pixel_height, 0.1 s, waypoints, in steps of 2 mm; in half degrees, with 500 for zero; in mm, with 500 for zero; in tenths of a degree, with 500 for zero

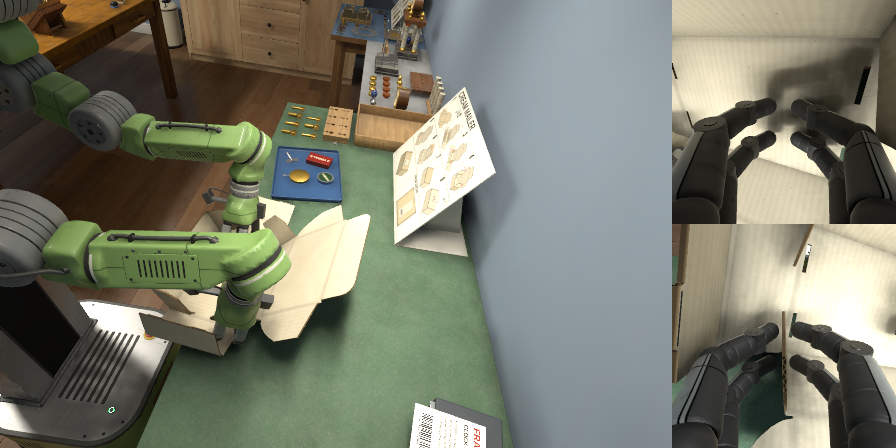R -127 632 355, -26 95 17, 0 -18 98, 10, tips 18 -12 147, 18 15 147, -18 13 147, -18 -15 147. L -146 654 537, -7 94 -33, 22 34 91, 13, tips 18 14 146, 18 -15 147, -18 -15 147, -18 15 147. Base. Camera 1495, 8 70 71, 99 -12 0

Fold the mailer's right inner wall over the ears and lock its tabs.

R230319431500501500493t500504500i500496500m500496500r500504500 L238255416501500500514t499514504i500500501m500499500r500507502 B500500500
